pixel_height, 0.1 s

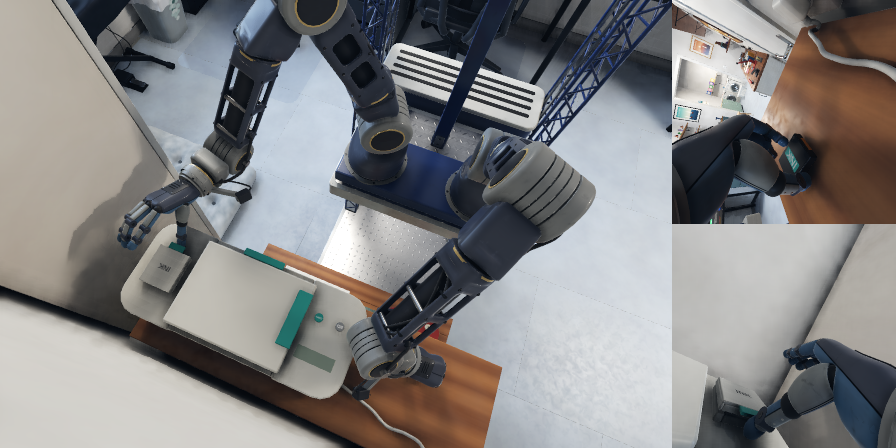R -298 656 253, -33 53 -78, -51 -80 -33, 81, tips 12 -11 103, 18 89 104, 3 90 105, -11 90 102. L 184 823 61, 10 97 22, -91 0 42, 28, tips 12 -12 104, 12 -68 106, 5 -37 63, -9 -34 55. Camera 838, 2 91 41, 100 -2 0

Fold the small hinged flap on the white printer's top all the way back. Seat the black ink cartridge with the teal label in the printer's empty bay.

R151242197500500500500t500501500 L419366015500500500495t500496500i500505500m500500500r500500500
